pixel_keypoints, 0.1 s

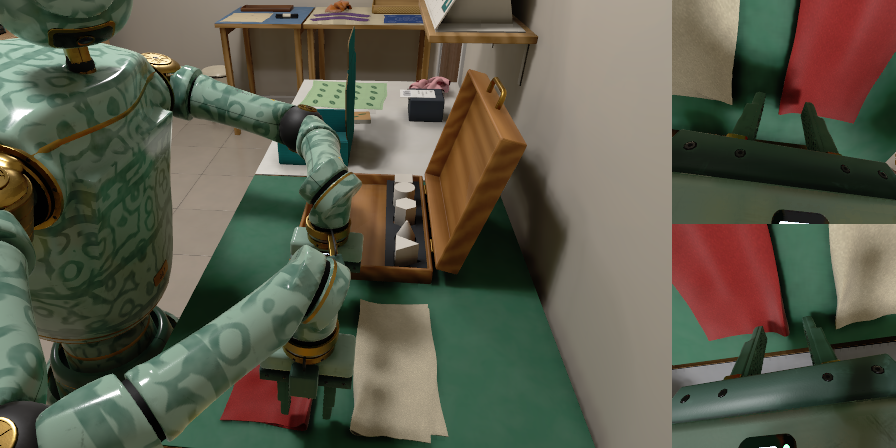R -39 242 614, -5 83 55, 99 10 -5, 44. L -20 120 787, -6 83 56, -99 -10 5, 44. Base. Camera 1360, -1 -83 -56

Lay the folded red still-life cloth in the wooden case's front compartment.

R471679508445766508493774508 L491519508 B500500500
